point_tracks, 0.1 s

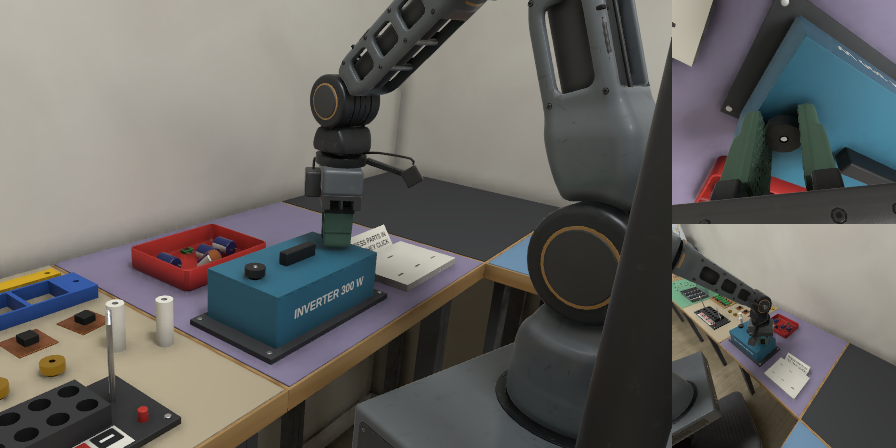R 0 14 862, -6 95 31, 8 32 -94, 23. Base. Camera 378, 7 -95 -32
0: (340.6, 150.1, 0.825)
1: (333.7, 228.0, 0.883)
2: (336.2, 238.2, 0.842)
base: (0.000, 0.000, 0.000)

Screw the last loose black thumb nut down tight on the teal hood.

0: (340.7, 150.3, 0.823)
1: (342.6, 227.2, 0.888)
2: (326.7, 239.0, 0.837)
